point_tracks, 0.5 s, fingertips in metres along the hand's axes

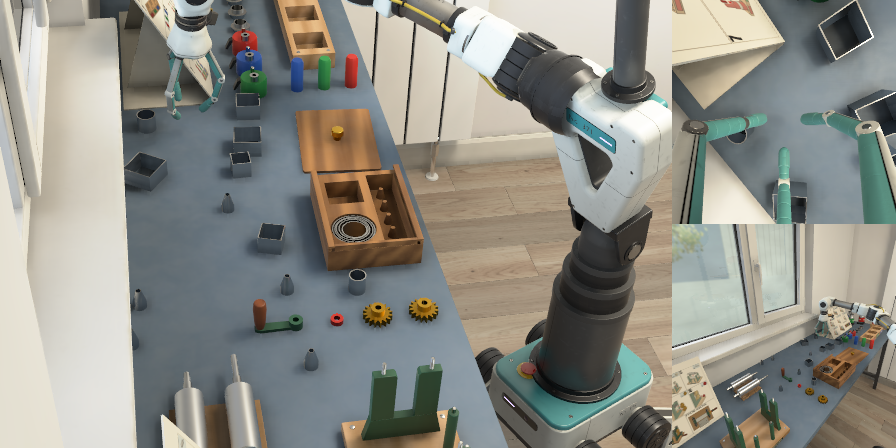R -302 -238 2155, -14 69 71, 55 65 -52, 50, tips 0 -32 200, 27 16 199, -27 16 199. Base. Camera 1287, 3 -76 -64
0: (187.7, 57.2, 2.070)
1: (176.9, 94.7, 2.174)
2: (193.6, 115.3, 2.137)
3 thumb: (0.000, -0.032, 0.200)
4 index: (0.027, 0.016, 0.199)
5 middle: (-0.027, 0.016, 0.199)
base: (0.000, 0.000, 0.000)

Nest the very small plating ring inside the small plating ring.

0: (148.1, 53.0, 2.086)
1: (139.3, 90.6, 2.189)
2: (155.3, 110.9, 2.152)
5 middle: (-0.028, 0.015, 0.199)
